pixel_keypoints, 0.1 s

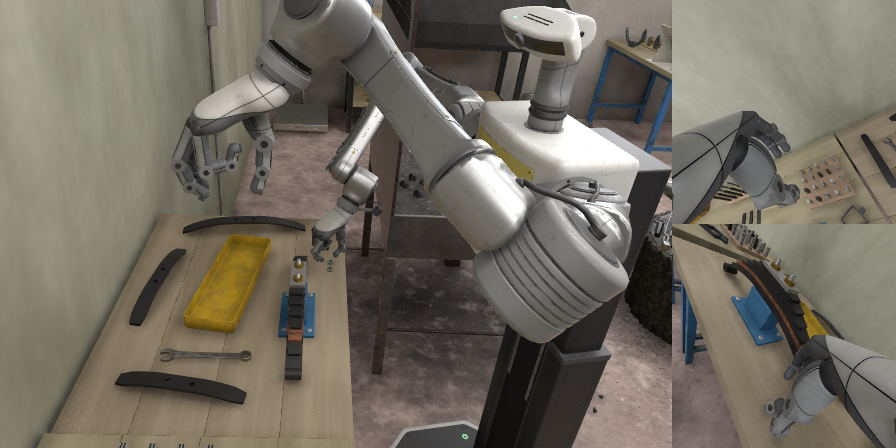R -20 96 1554, -5 85 52, -84 25 -48, 18, tips 16 27 122, 17 75 124, 7 47 80, -11 43 71. L -131 -50 679, -5 86 52, 98 -6 19, 49, tips 13 -18 134, 25 -83 135, 6 -83 135, -11 -44 71. Base. Camera 939, 5 -85 -52

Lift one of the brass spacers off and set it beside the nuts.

R490480470493534471482539471t500500500i500499500m500500500r500500500 L387297500419437499366440501t500500500i500500500m500500500r500500501 B500500500
